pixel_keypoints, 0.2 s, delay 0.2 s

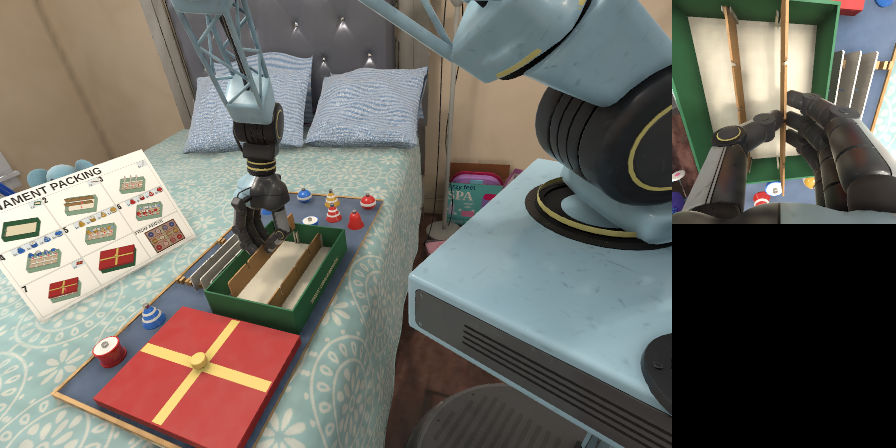R -166 46 816, -6 89 46, -92 -23 33, 0, tips 0 -11 176, 30 9 178, 0 9 178, -30 10 177. Base. Camera 570, -12 -84 -54

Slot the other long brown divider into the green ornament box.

R428463507433534507426531506t500520490i500490496m500488495r500491496 B500500500
